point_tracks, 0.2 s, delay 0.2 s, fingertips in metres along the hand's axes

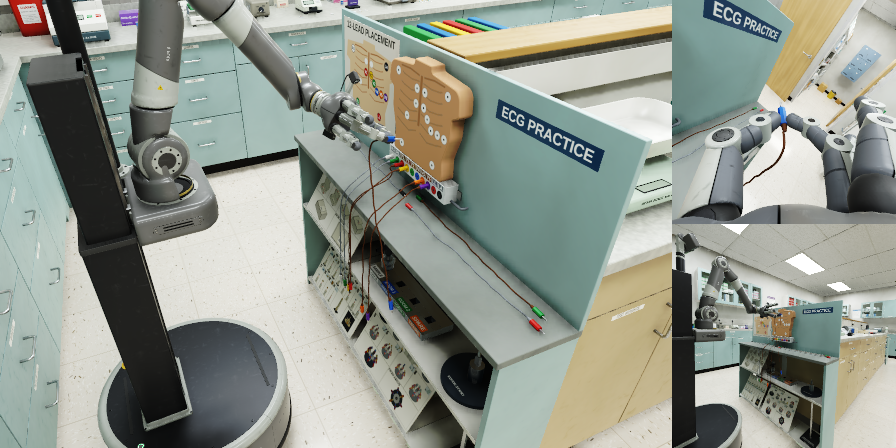R 106 -201 1137, 74 50 -46, -55 5 -83, 5, tips 0 -16 175, 30 99 175, 0 12 176, -30 102 174. Base. Camera 1580, -2 -83 -56
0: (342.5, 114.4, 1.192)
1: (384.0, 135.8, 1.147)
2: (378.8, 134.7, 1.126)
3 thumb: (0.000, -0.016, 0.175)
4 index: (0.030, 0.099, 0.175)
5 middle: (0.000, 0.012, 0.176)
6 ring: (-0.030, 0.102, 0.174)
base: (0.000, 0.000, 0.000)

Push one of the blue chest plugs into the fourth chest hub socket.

0: (332.7, 138.7, 1.285)
1: (371.5, 158.3, 1.241)
2: (368.0, 157.2, 1.224)
3 thumb: (0.000, 0.010, 0.161)
5 middle: (0.000, -0.025, 0.154)
6 ring: (-0.030, 0.108, 0.170)
